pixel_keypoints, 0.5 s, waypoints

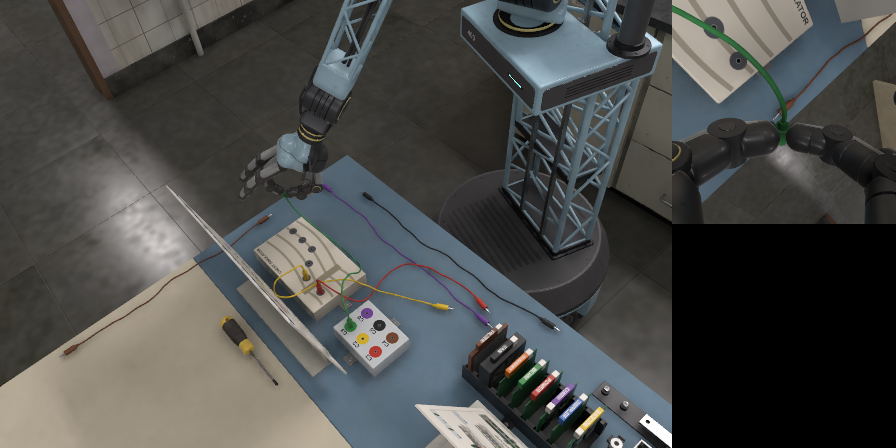R -123 -72 1420, -38 67 64, -92 -21 -32, 4, tips 0 -16 158, 30 94 176, 0 12 161, -30 94 176. Base. Camera 1157, -13 -63 -77

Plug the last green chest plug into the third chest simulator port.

R475408484458474470451468475t500513492i500501500m500479486r500501500 B500500500
